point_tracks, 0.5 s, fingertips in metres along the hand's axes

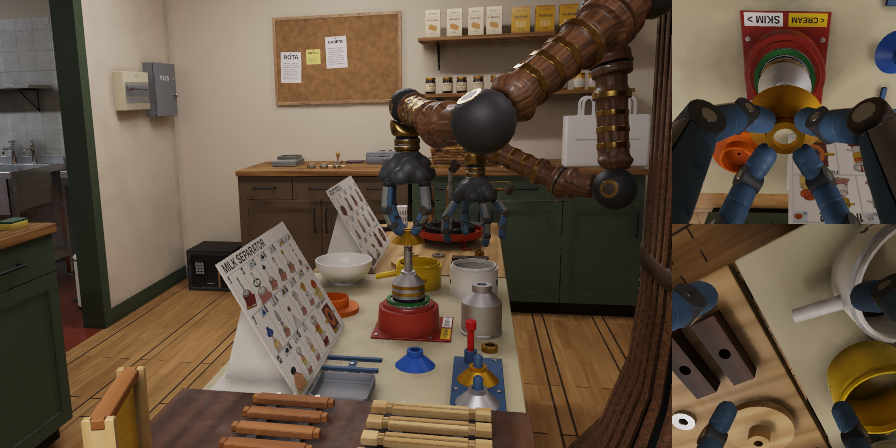R 420 33 1961, 4 98 19, -99 6 -14, 148, tips 0 -84 179, 84 0 179, 0 84 179, -83 0 179. L 170 7 1539, 3 98 19, 55 15 -82, 30, tips 0 26 178, 25 1 178, 0 -23 178, -25 0 178. Base. Camera 1337, -3 -98 -19
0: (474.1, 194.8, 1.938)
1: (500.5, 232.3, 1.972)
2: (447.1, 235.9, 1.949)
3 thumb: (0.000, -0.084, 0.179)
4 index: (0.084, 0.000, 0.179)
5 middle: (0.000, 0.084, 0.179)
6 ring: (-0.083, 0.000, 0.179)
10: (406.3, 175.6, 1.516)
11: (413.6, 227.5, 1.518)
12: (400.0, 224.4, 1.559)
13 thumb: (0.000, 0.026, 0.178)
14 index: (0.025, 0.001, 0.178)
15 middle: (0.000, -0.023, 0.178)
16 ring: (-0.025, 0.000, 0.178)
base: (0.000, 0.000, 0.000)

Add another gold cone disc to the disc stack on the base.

0: (474.2, 194.8, 1.938)
1: (500.6, 232.3, 1.972)
2: (447.0, 235.9, 1.949)
6 ring: (-0.084, 0.000, 0.179)
10: (405.8, 187.6, 1.521)
11: (411.0, 238.8, 1.530)
12: (401.5, 236.3, 1.559)
13 thumb: (0.000, 0.023, 0.177)
14 index: (0.021, 0.001, 0.176)
15 middle: (0.001, -0.016, 0.175)
16 ring: (-0.019, 0.001, 0.177)
